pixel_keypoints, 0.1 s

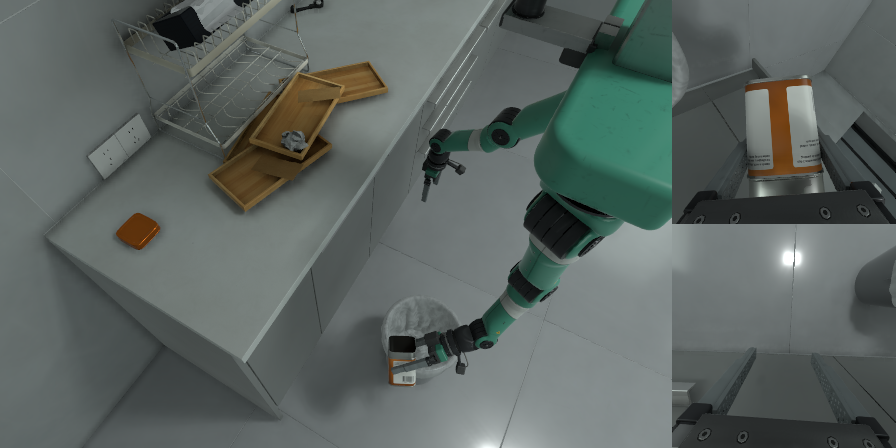R 335 -121 1553, 3 55 83, -55 70 -45, 80. L 167 374 1204, -88 37 29, -15 37 -92, 74. Base. Camera 1672, -3 -55 -83

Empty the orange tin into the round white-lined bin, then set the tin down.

R598415500 L619669517580705517578680510 B500500500
